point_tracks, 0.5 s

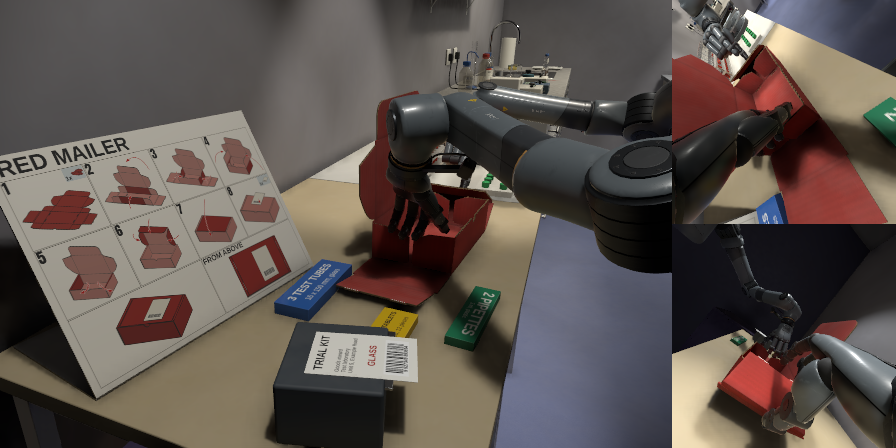R 267 -99 1116, -29 93 -23, -38 -34 -86, 48, tips 17 2 123, 28 90 125, 6 43 75, -13 40 66. L 111 32 856, -26 94 22, -35 12 -93, 0, tips 67 -95 80, 27 -81 105, 6 -83 111, -16 -79 106. Base. Camera 404, -1 -93 -36
0: (471.9, 128.1, 1.144)
1: (461.6, 183.6, 1.146)
2: (456.1, 170.6, 1.087)
3: (0.017, 0.002, 0.123)
4: (0.028, 0.090, 0.125)
5: (0.006, 0.043, 0.075)
6: (-0.013, 0.040, 0.066)
10: (424.2, 172.8, 0.829)
11: (400.8, 243.4, 0.847)
12: (403.7, 241.5, 0.865)
13: (0.067, -0.095, 0.080)
14: (0.027, -0.081, 0.105)
15: (0.006, -0.083, 0.111)
16: (-0.016, -0.079, 0.106)
base: (0.000, 0.000, 0.000)

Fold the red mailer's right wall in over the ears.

0: (470.6, 130.3, 1.147)
1: (460.3, 185.6, 1.147)
2: (454.7, 172.3, 1.088)
3: (0.017, 0.003, 0.123)
4: (0.027, 0.090, 0.125)
10: (422.0, 178.8, 0.834)
11: (399.2, 249.3, 0.848)
12: (401.9, 247.6, 0.867)
14: (0.027, -0.082, 0.106)
15: (0.006, -0.085, 0.112)
